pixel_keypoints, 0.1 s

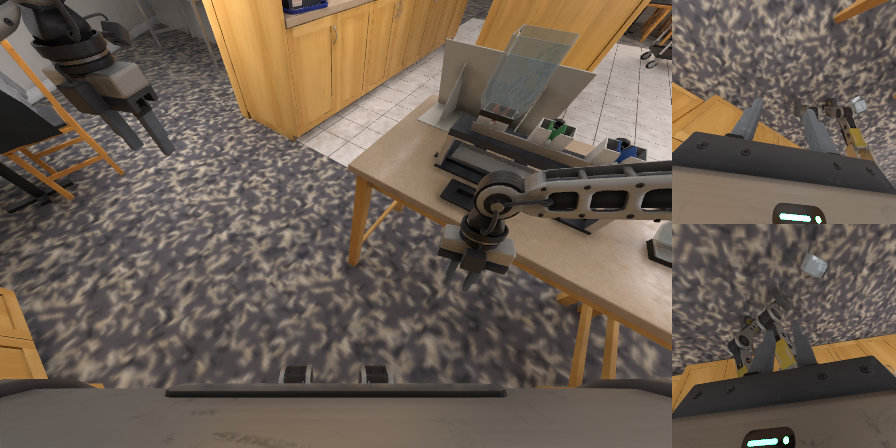R 256 121 472, 2 80 60, 89 26 -37, 26. L -330 -141 397, 0 58 81, 98 18 -13, 56. Base. Head 0 54. Camera 1291, 0 -58 -81

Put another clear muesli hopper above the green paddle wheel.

R639536526610594513633602519 L254263499 B500500500
